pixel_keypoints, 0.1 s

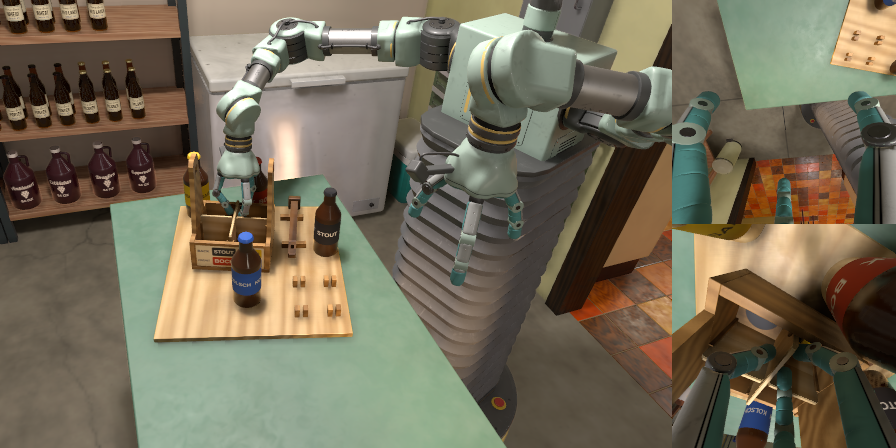R -231 -34 1269, -8 90 43, 100 6 6, 22, tips 0 -19 147, 16 10 146, -16 10 146. L 175 18 743, -8 79 61, -71 -47 52, 142, tips 0 82 147, 71 -41 147, -71 -41 147. Base. Camera 860, 8 -79 -61

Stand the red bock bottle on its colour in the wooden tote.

R401395490387466491414469491t500489500i510505500m490505500 L646406500579477500676562500 B500500500
